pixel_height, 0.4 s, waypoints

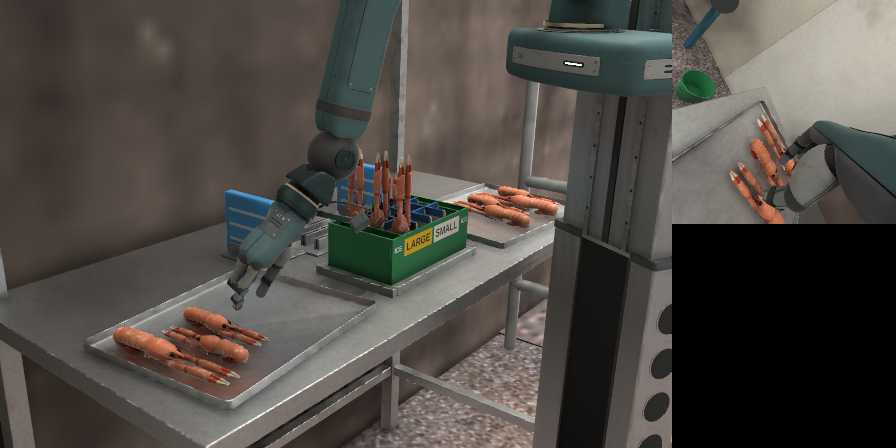R -122 436 971, -32 92 22, -57 0 -82, 22, tips 15 21 125, 15 72 125, 6 43 74. Base. Camera 522, 0 32 95, 100 0 0

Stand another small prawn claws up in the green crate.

R254336018500501499499t500500500i500499500m500500500 B500500500
